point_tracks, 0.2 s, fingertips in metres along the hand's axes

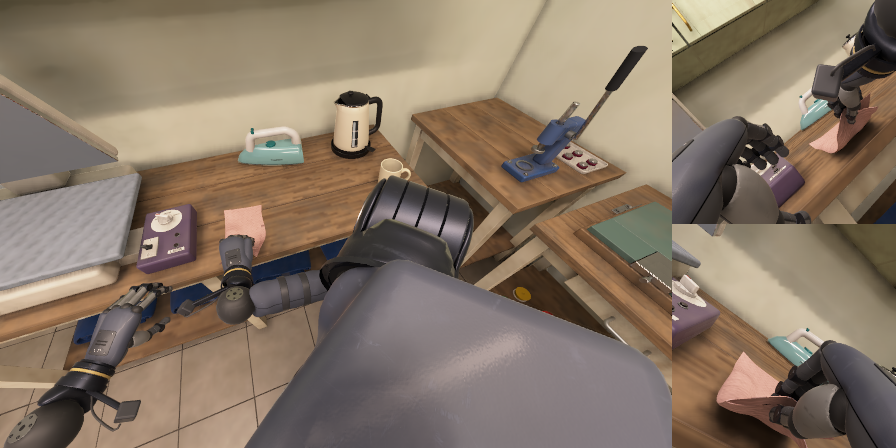R -280 72 638, -20 3 98, -26 -97 -2, 0, tips 14 39 125, 21 52 126, 3 51 127, -13 47 121, -28 49 110. L -396 189 517, 6 -9 99, -7 99 9, 60, tips 15 -9 124, 21 -84 125, 4 -84 125, -12 -85 121, -28 -87 109. Camera 618, 0 -60 -80
0: (224.5, 252.5, 0.520)
1: (237.6, 251.8, 0.638)
2: (235.7, 245.0, 0.638)
3 thumb: (0.014, 0.039, 0.125)
4 index: (0.021, 0.052, 0.126)
5 middle: (0.003, 0.051, 0.127)
6 ring: (-0.013, 0.047, 0.121)
7 little: (-0.028, 0.049, 0.110)
10: (107.6, 335.4, 0.397)
11: (163.4, 321.3, 0.520)
12: (163.3, 288.2, 0.513)
13 thumb: (0.015, -0.009, 0.124)
14 index: (0.021, -0.084, 0.125)
15 middle: (0.004, -0.084, 0.125)
16 ring: (-0.012, -0.085, 0.121)
17 little: (-0.028, -0.087, 0.109)

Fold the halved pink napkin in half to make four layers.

0: (219.3, 233.8, 0.515)
1: (234.8, 242.8, 0.631)
2: (233.2, 236.0, 0.633)
3 thumb: (0.018, 0.065, 0.115)
4 index: (0.020, 0.039, 0.120)
5 middle: (0.005, 0.043, 0.123)
6 ring: (-0.013, 0.046, 0.121)
10: (107.7, 335.4, 0.397)
11: (163.4, 321.3, 0.520)
12: (163.4, 288.1, 0.513)
14 index: (0.021, -0.085, 0.125)
17 little: (-0.027, -0.087, 0.109)
